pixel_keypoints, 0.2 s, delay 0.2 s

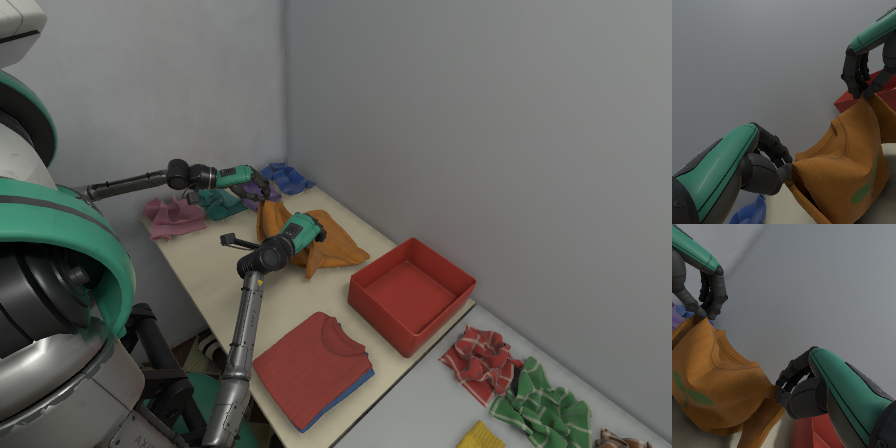R -73 33 802, 22 29 93, 40 -90 19, 0, tips 16 43 123, 21 59 126, 4 57 125, -12 52 122, -28 54 109. L -207 -74 910, 50 52 69, -80 58 14, 0, tips 16 -45 122, 21 -58 125, 4 -55 124, -12 -52 121, -28 -54 110. Base. Camera 707, 8 -77 -63

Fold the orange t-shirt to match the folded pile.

R440523506456549503460535506t501513495i499489496m500495497r500500500l500500500 L386442504414484503419477504t501489495i499512496m500503499r500500500l500499500 B500500500
